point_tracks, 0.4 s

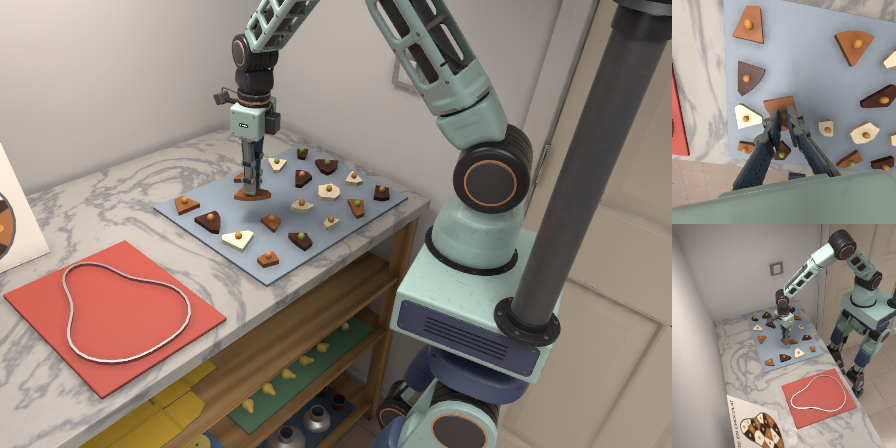R -177 -87 1195, -10 82 57, 28 -52 81, 12. Base. Camera 719, 10 -82 -56
0: (252.3, 130.1, 1.127)
1: (248.1, 185.5, 1.182)
2: (254.2, 178.4, 1.208)
base: (0.000, 0.000, 0.000)

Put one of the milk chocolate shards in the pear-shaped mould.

0: (221.7, 151.8, 1.027)
1: (220.8, 210.1, 1.086)
2: (224.8, 204.8, 1.102)
